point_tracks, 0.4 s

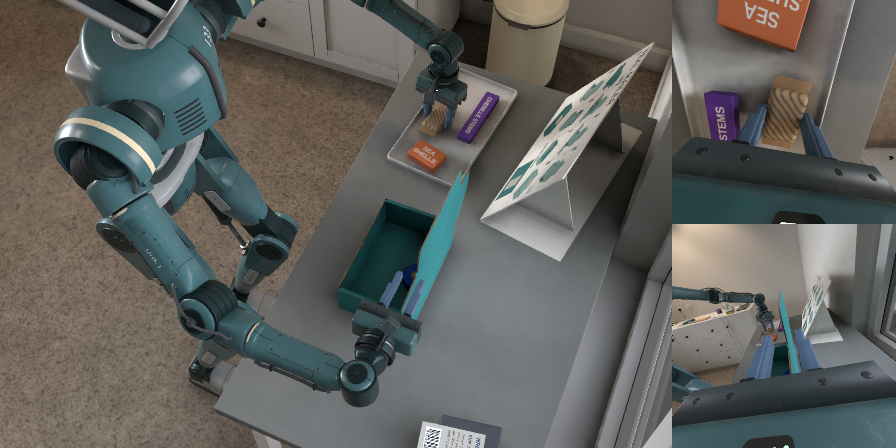R 127 104 1469, 43 -74 52, 90 34 -26, 30. L 241 -251 1983, 1 62 79, -78 -49 40, 48. Base. Camera 2322, -5 -56 -83
0: (379.9, 338.4, 1.407)
1: (394.3, 277.5, 1.476)
2: (421.0, 287.9, 1.462)
10: (441.4, 78.4, 1.889)
11: (425.3, 110.5, 1.997)
12: (449.0, 123.0, 1.970)
base: (0.000, 0.000, 0.000)

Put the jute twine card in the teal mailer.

10: (440.7, 67.5, 1.837)
11: (424.4, 102.2, 1.943)
12: (449.0, 112.9, 1.919)
